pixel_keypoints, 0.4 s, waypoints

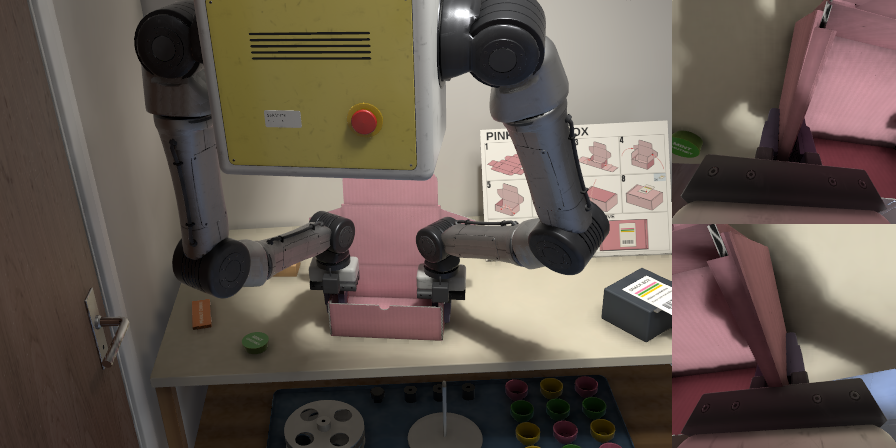R 216 181 1701, 8 87 49, 98 2 -18, 9. L 2 166 1735, 7 87 49, 98 2 -18, 14. Base. Camera 1028, -7 -87 -48

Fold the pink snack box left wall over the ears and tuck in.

R603561502599635501610636502 L495559507505632507492631506 B500500500
